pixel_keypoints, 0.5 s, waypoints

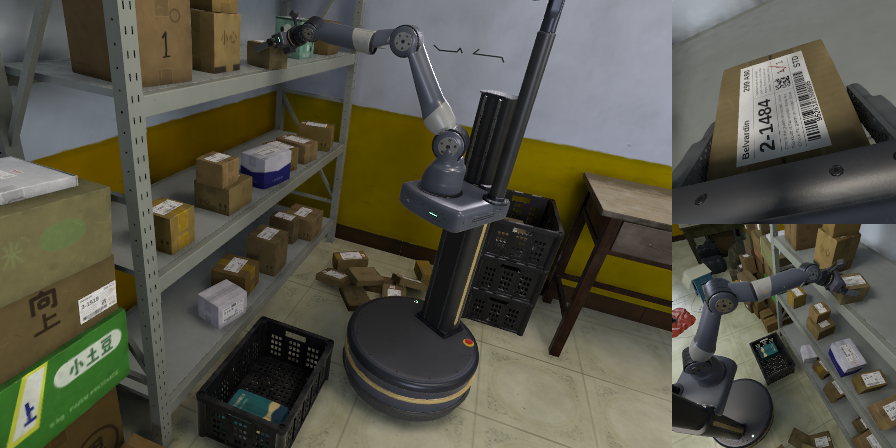R -255 -670 1651, -79 5 61, 57 -32 76, 110. Camera 1517, 12 -88 -45

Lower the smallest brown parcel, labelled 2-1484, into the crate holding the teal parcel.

R453215500421239502444239502
